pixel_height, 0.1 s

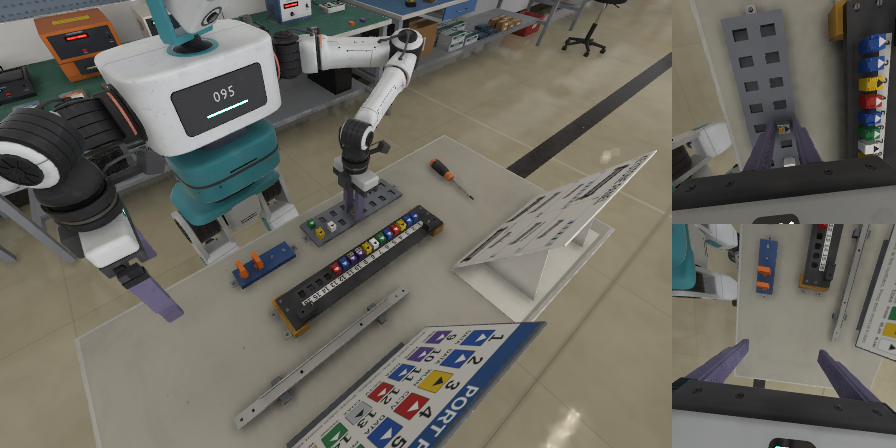R -297 431 247, 0 100 0, 61 0 -79, 128. L 42 648 598, 0 100 0, 61 0 -79, 32. Base. Camera 679, -1 76 65, 100 1 0

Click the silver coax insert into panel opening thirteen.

R158280248 L352211031500500500468 B500500500
